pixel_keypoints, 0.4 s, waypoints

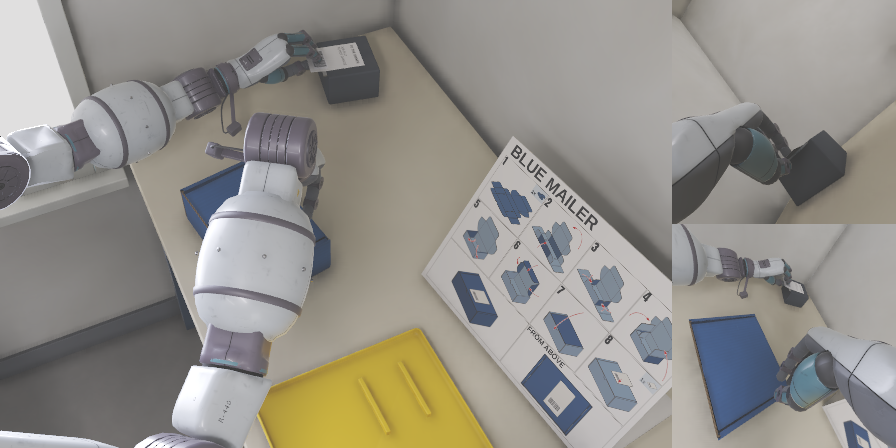R -66 -17 1285, -5 74 67, 32 -62 71, 10, tips 22 43 154, 30 73 155, 6 73 155. L -56 -337 1645, 67 -11 73, -51 64 57, 0, tips 21 -50 152, 30 -72 154, 5 -69 155. Base. Camera 1141, 0 -63 -77

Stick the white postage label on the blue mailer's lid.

R459394500456489501462475499t500500500i500500500m500500500 L431253500470264502475250500t501493498i500504499m500505498
